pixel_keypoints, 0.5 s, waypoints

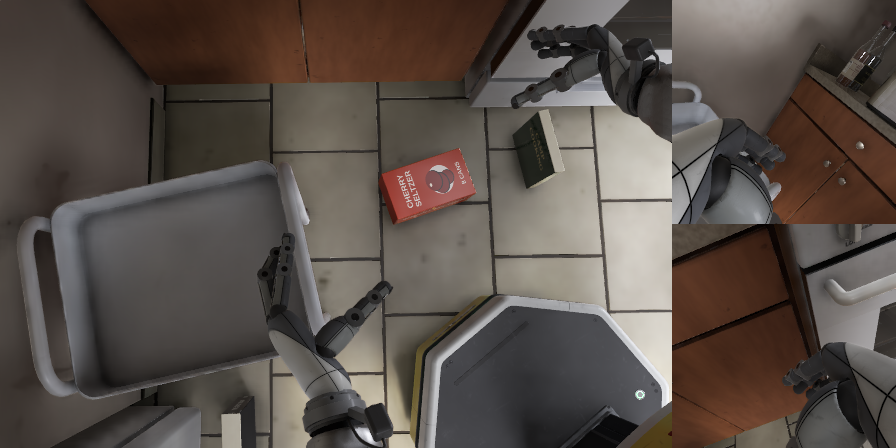R 271 -220 754, -75 1 66, 40 -79 46, 104, tips 9 -10 133, 25 112 135, 7 113 135, -11 113 131. L -2 50 619, 39 -74 55, 92 37 -15, 104, tips 9 10 133, 25 -112 135, 6 -113 135, -11 -113 131. Camera 1480, 0 -13 -99

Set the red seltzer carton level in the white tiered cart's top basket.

R745263666658330649677268655 L554573695642518652563455685m500500500
